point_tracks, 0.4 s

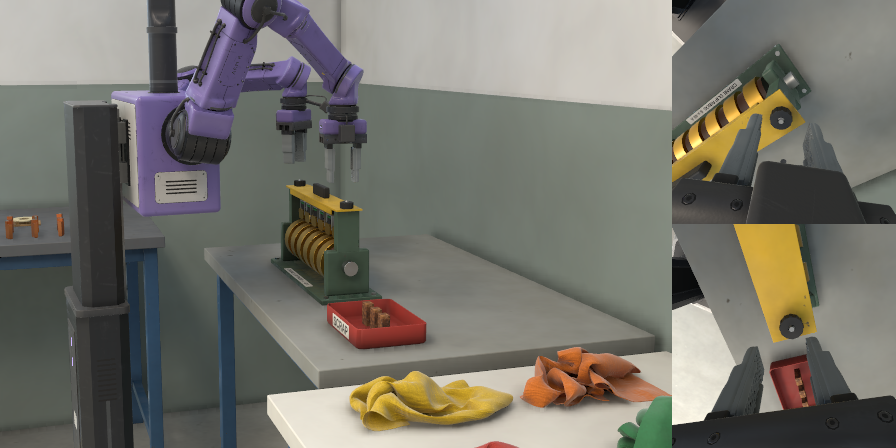R 15 -102 2084, 0 98 18, 97 -4 22, 44. L -105 -168 2458, 1 98 17, 49 -15 86, 44. Base. Camera 1356, 0 -98 -17
0: (341.9, 119.7, 2.062)
1: (327.3, 175.9, 2.076)
2: (356.1, 175.1, 2.091)
10: (293.1, 109.5, 2.437)
11: (300.3, 155.7, 2.486)
12: (287.0, 158.1, 2.431)
base: (0.000, 0.000, 0.000)

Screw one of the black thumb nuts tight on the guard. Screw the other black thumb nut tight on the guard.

0: (336.8, 101.0, 2.029)
1: (325.7, 159.0, 2.028)
2: (347.6, 156.9, 2.071)
10: (283.6, 92.7, 2.441)
11: (284.6, 139.0, 2.493)
12: (283.6, 141.3, 2.430)
